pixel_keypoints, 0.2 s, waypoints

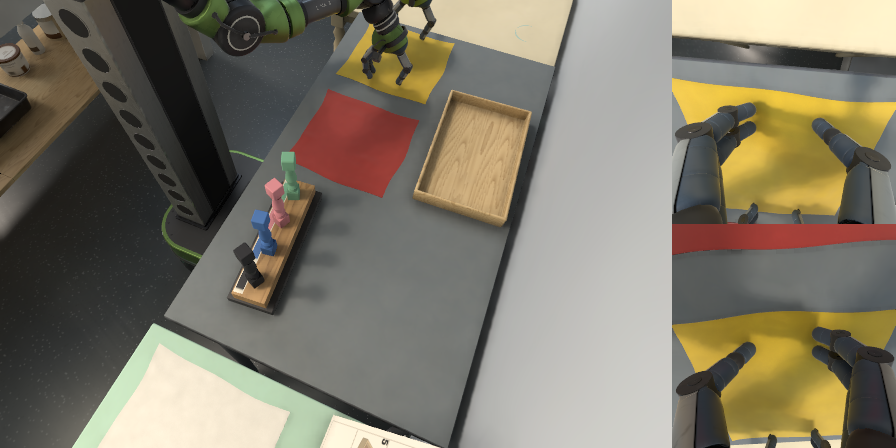R 132 -401 1171, -1 48 88, -91 -36 19, 62, tips 0 -40 145, 12 38 146, -12 39 147. L 214 -560 1258, -1 48 88, 91 37 -19, 62, tips 0 40 145, 12 -39 147, -12 -39 147. Base. Camera 841, 0 -48 -88

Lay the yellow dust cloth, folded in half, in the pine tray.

R553221500563285499533271501t500501500i500500500m500500500 L579154502586218501558205502t500500501i500500500m500500500 B500500500
